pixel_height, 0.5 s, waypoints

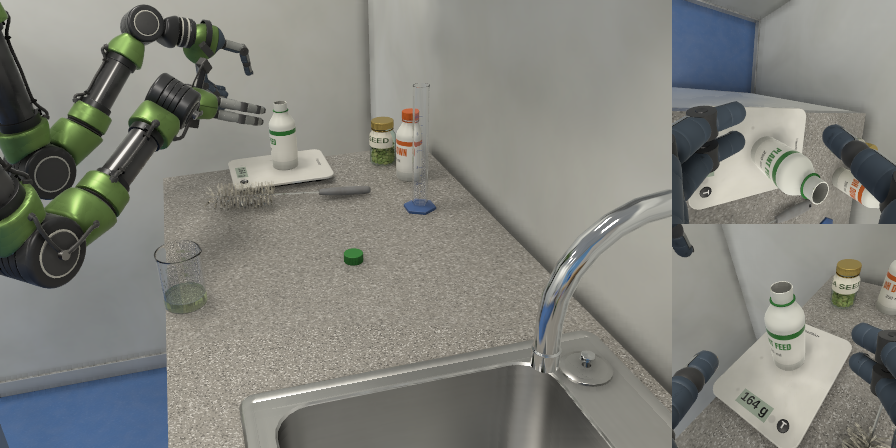R -218 422 1312, 58 39 71, 77 0 -63, 95, tips 0 -57 145, 12 55 147, -12 55 147. L -245 401 1469, 42 82 39, 83 -53 20, 55, tips 0 37 145, 12 -35 146, -12 -35 146. Camera 604, -2 47 88, 100 5 0

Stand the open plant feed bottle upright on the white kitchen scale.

done
